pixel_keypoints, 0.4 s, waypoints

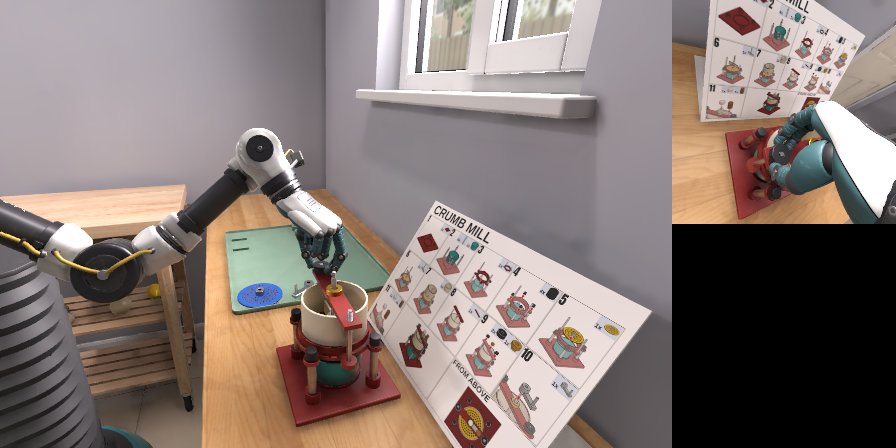R -28 72 652, -1 93 37, 93 14 -34, 21, tips 15 29 124, 24 65 125, 6 65 125, -10 41 57, -21 41 52. Base. Camera 490, 1 -93 -36

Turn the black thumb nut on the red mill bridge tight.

R484464500482553505487561494t502516495i499492497m500494498r499503499l500500500 B500500500
